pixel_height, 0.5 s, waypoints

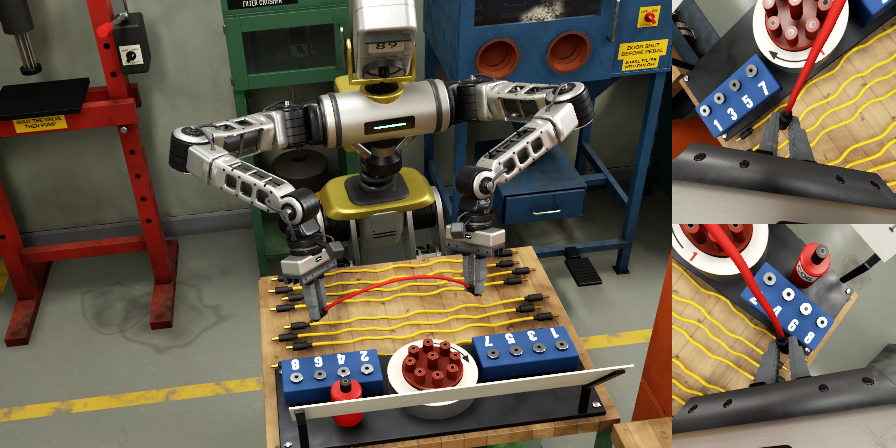R -94 1028 1152, 11 92 -36, -55 -25 -80, 14. L 215 1039 1218, -3 92 -38, -72 25 65, 14. Base. Camera 1168, -3 58 81, 100 6 0

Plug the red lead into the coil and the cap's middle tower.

R326338160471534448486 L443309148461466544486 B500500500
